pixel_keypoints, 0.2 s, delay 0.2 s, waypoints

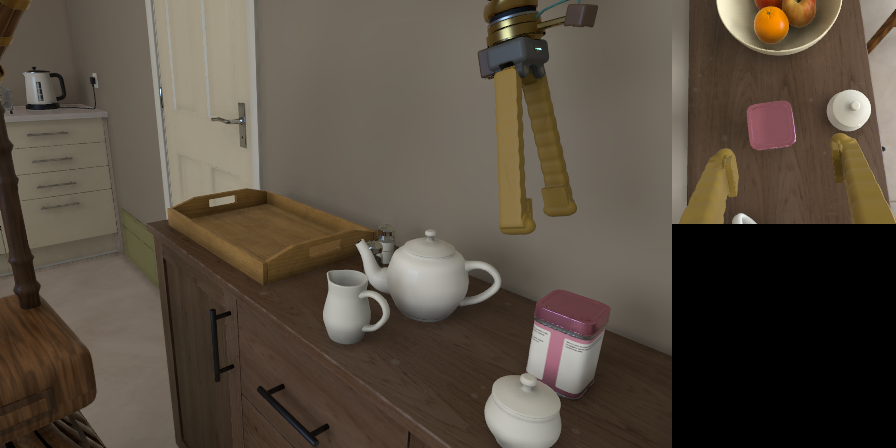R 266 -16 629, 17 98 10, -73 20 -66, 102. Camera 416, 2 -95 -32

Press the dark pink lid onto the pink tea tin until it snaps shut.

done
